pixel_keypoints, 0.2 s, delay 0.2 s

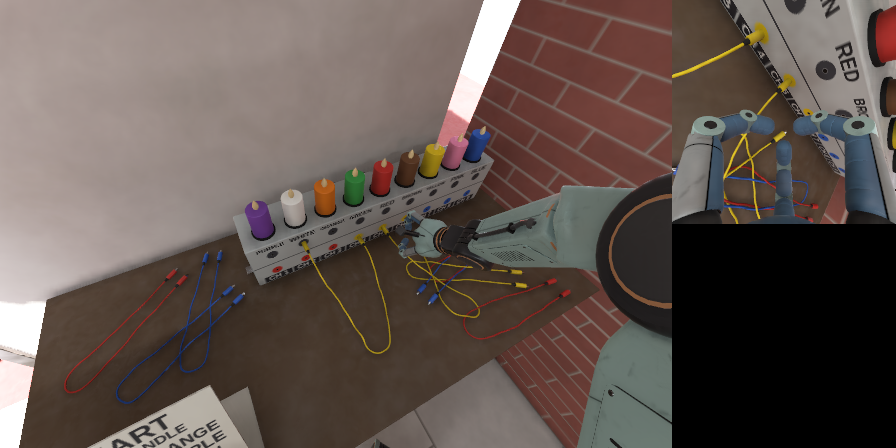R 200 30 748, -26 -4 96, 65 -74 15, 24, tips 0 -20 133, 17 10 132, -17 10 132. Base. Head 30 51. Camera 714, 0 -63 -78

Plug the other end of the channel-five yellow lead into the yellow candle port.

R628535495593543495604522499t500499499i501501501m500500500 B500500500
